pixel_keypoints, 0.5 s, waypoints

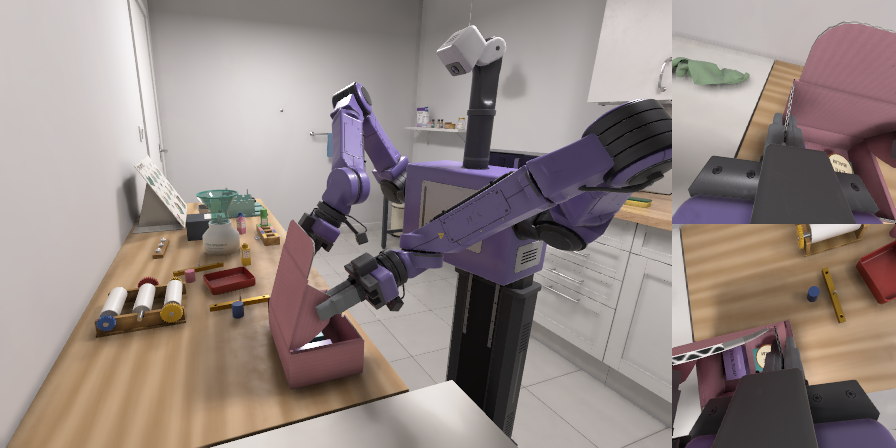R -87 96 775, -54 84 6, -29 -25 92, 7. L -22 143 613, -86 45 -25, -40 -27 88, 7. Base. Camera 447, 1 -96 -28

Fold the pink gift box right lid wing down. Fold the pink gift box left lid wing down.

R509524533468581517466576510 L553611549492633520497642529 B500500500
